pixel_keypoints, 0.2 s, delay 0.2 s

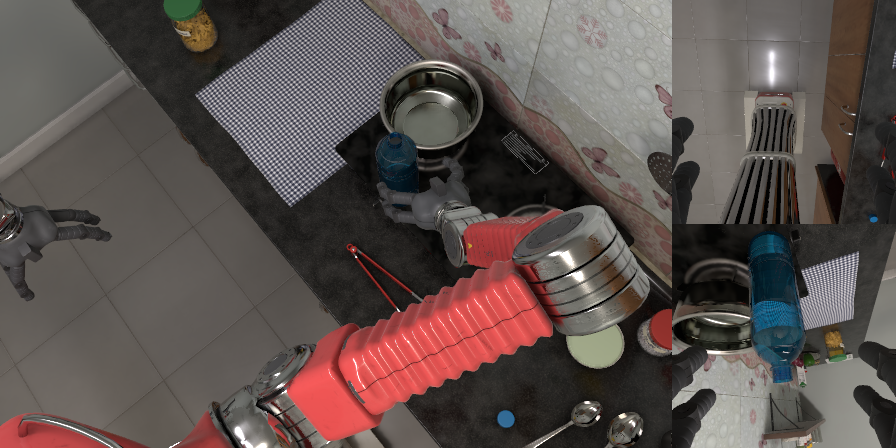R 145 -70 1180, -24 -40 89, -93 35 -9, 110, tips 18 -63 146, 18 62 147, -18 62 147, -18 -62 147. L -437 52 1057, 13 34 93, 77 -62 12, 126, tips 18 74 147, 18 -74 147, -18 -74 147, -18 74 147. Camera 1454, -13 -34 -93

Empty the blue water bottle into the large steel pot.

R591524557610449533544471546t500501500i500500500m500500500r500500500 L182510500
